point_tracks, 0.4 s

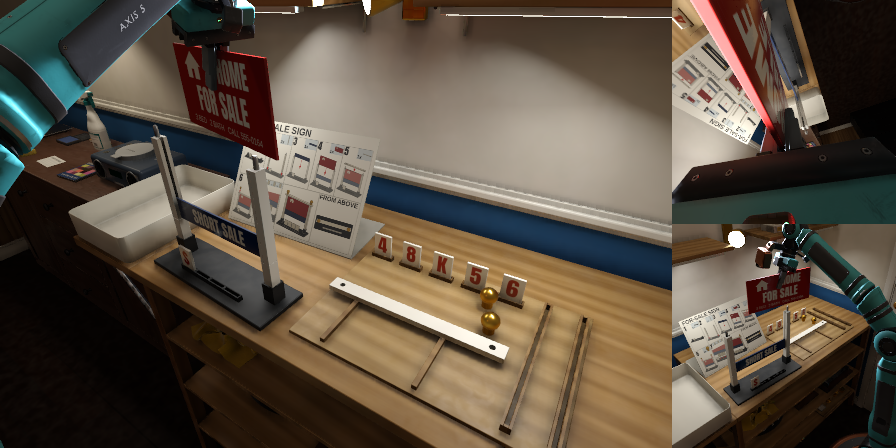R -198 -236 666, -20 67 72, -75 37 -55, 5. Base. Camera 600, -4 -85 -52
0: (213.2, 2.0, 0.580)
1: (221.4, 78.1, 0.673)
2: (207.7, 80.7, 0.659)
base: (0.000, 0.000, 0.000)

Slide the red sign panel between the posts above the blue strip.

0: (181.6, 4.8, 0.648)
1: (187.6, 74.2, 0.736)
2: (177.7, 76.3, 0.723)
